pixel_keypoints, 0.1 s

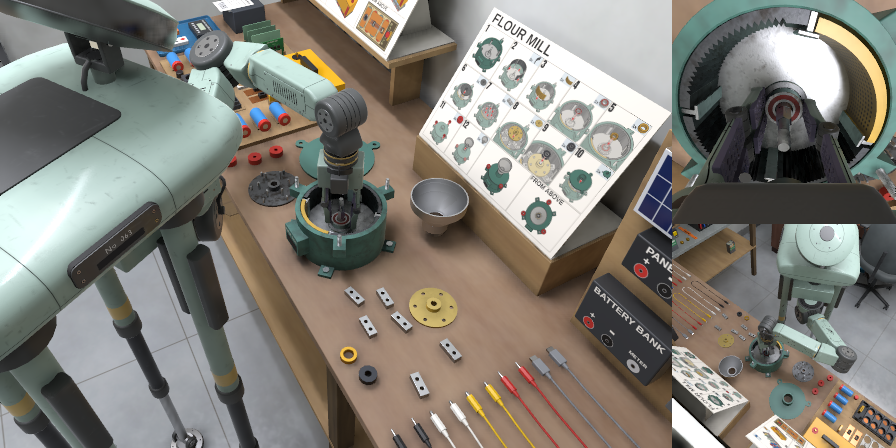R 10 -19 1115, 1 70 72, -100 -6 7, 38. Base. Camera 1651, 0 -70 -71

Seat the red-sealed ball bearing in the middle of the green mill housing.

R504418501509486502499486500
